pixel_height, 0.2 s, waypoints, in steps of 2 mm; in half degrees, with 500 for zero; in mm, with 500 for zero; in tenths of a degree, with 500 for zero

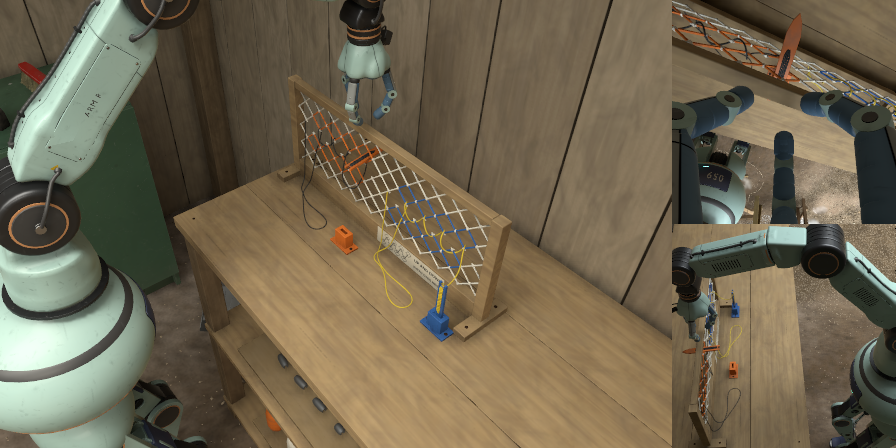R 47 628 1001, 3 100 -1, 51 -2 -86, 40, tips 0 -36 147, 21 12 147, -21 12 147. Base. Camera 1742, -1 68 74, 100 1 0

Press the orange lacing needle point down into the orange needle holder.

R350120554498447499499i500500500m500499501 B500500500
